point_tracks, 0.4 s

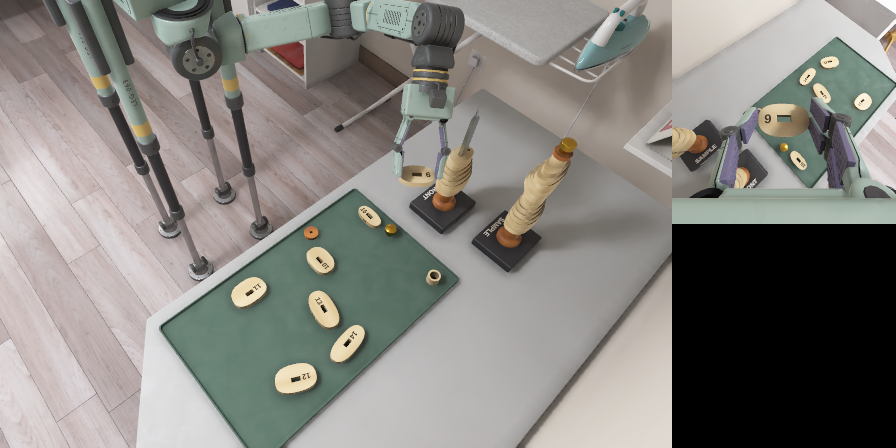R 153 -103 854, -8 96 27, -100 -7 -5, 65. Base. Camera 937, 4 -56 -83
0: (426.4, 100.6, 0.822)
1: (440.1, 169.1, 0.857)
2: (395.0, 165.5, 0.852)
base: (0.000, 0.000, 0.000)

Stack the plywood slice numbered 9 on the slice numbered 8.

0: (434.6, 57.9, 0.794)
1: (463.0, 120.4, 0.844)
2: (429.9, 132.2, 0.819)
